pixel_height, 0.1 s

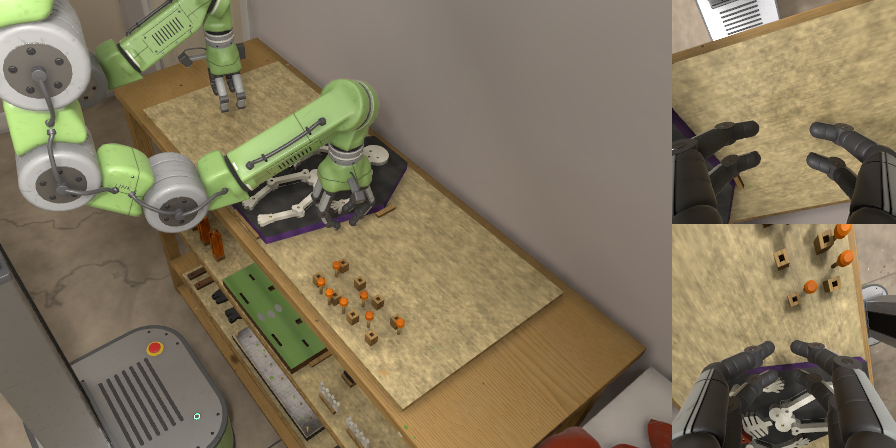R 24 806 797, -2 100 2, -95 -2 -31, 17, tips 18 -17 146, 18 15 146, -18 15 146, -18 -15 146. L -229 791 1139, 0 100 1, -34 0 94, 50, tips 19 33 132, 18 -33 132, -18 -33 132, -18 33 132. Base. Camera 893, 1 72 69, 100 -2 0

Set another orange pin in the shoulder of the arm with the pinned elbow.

R327239084499485499506t500498501i500503500m500503500r500497500 L227100102500500500501t500500501i500500500r500500500 B500500500
